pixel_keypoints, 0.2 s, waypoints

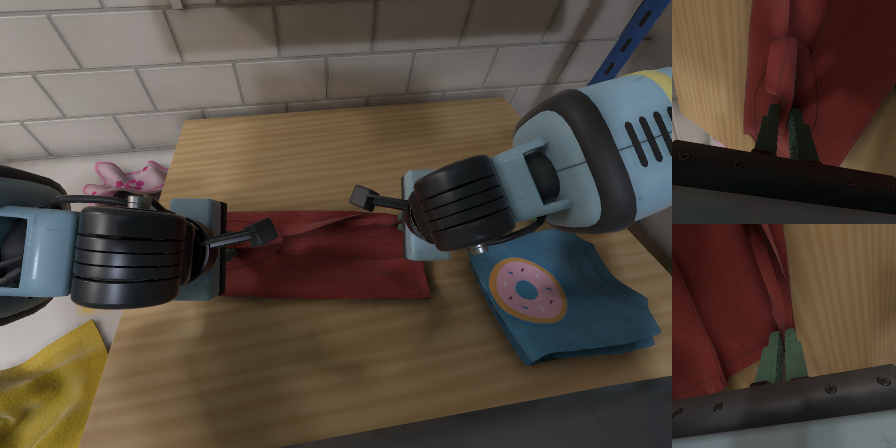R 112 -3 475, -1 7 100, -2 -100 7, 5. L -159 32 439, 0 4 100, -1 100 -4, 13. Base. Head -9 52. Camera 1238, 0 -62 -78

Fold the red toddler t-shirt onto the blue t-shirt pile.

R593483486569513487569486490 L352525491392552488393513495 B500500500
